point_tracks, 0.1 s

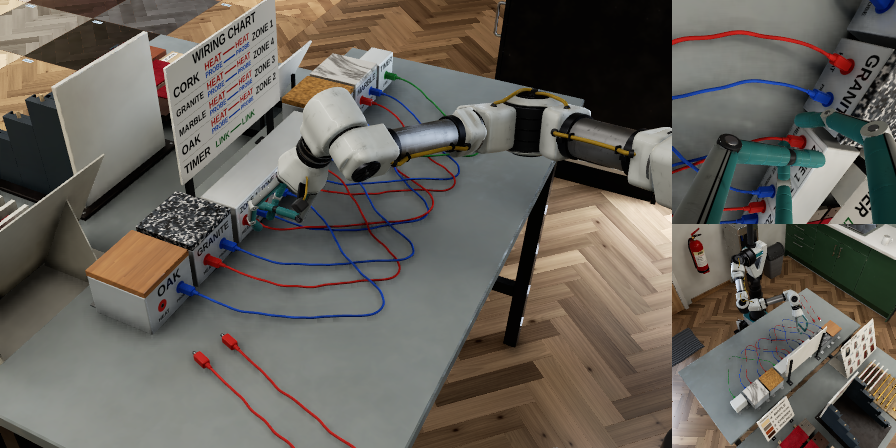R -118 0 1365, -40 54 74, -76 -65 7, 38, tips 0 37 173, 17 9 200, -17 9 200. Base. Camera 936, 0 -78 -62
0: (292.8, 184.0, 1.276)
1: (280.7, 233.6, 1.363)
2: (256.4, 212.5, 1.367)
3: (0.000, 0.037, 0.173)
4: (0.017, 0.009, 0.200)
5: (-0.017, 0.009, 0.200)
base: (0.000, 0.000, 0.000)

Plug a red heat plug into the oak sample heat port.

0: (277.6, 207.1, 1.221)
1: (267.3, 256.9, 1.309)
2: (243.1, 234.1, 1.315)
3: (0.000, 0.037, 0.172)
4: (0.017, 0.009, 0.199)
5: (-0.017, 0.010, 0.200)
